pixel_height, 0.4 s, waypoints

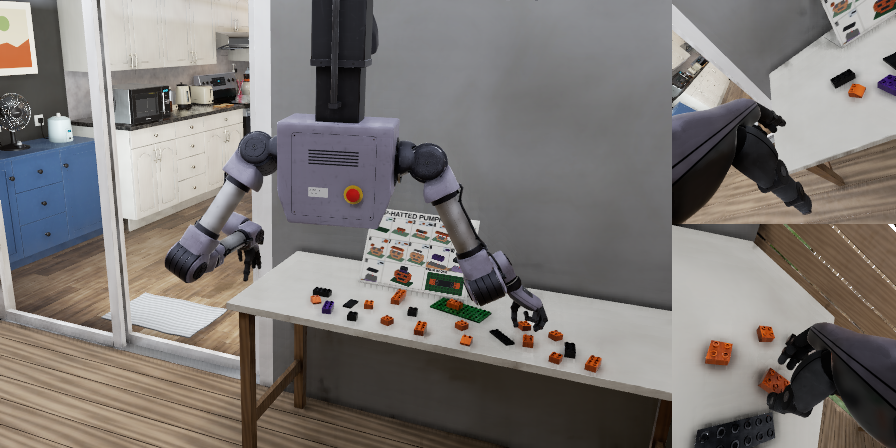R 620 869 1759, 0 100 2, 97 0 -24, 44, tips 15 17 124, 23 76 125, 5 76 125, -11 40 66, -27 38 59. L -268 782 1941, 0 100 0, -18 0 -98, 96, tips 15 12 123, 26 -105 124, 5 -106 125, -16 -106 122, -40 -102 103. Base. Camera 929, 1 30 95, 100 -2 0

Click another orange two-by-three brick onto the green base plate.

R529326060499507499501t500500500i500501500m500501500r500500500l500500499 L250270147500500500500t500500500
